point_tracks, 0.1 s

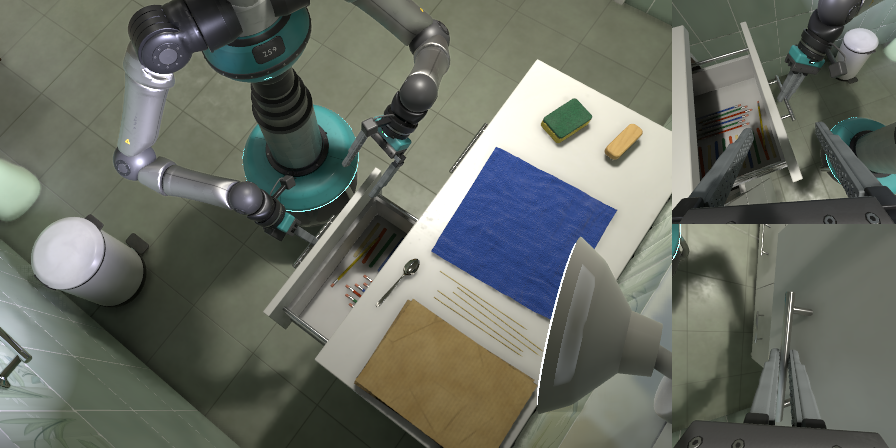R -50 43 1341, 61 43 67, 61 28 -74, 11. L 53 -100 1195, -44 62 65, -61 -74 30, 80. Camera 1349, -9 -31 -95
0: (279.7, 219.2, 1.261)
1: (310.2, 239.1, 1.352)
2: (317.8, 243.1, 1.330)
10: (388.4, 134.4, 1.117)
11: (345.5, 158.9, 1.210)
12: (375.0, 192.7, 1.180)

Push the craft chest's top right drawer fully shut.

0: (298.0, 232.8, 1.248)
1: (329.4, 253.0, 1.334)
2: (334.6, 255.7, 1.319)
10: (388.8, 134.7, 1.117)
11: (345.7, 159.1, 1.210)
12: (375.2, 193.0, 1.181)
